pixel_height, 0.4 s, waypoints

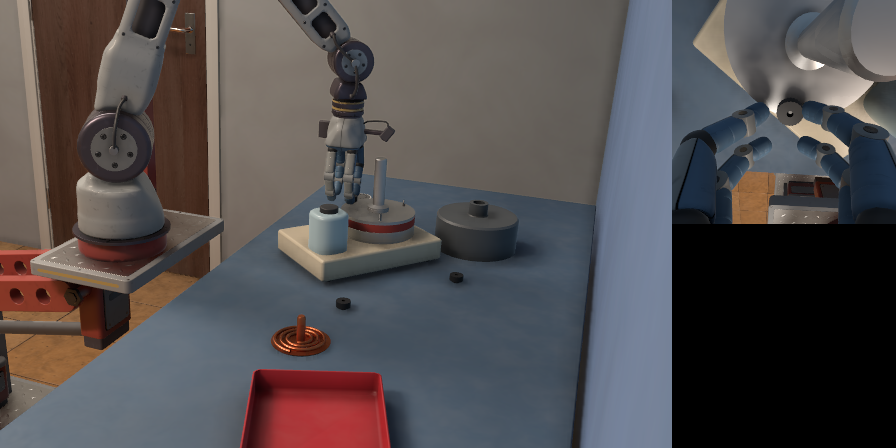R 32 441 1401, -1 100 0, -23 0 -97, 28, tips 18 -20 147, 18 24 147, -18 20 146, -18 -20 147. Camera 551, 1 34 94, 100 -4 0

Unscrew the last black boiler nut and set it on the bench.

R349195109500500500496t500500500i500496499m500500501
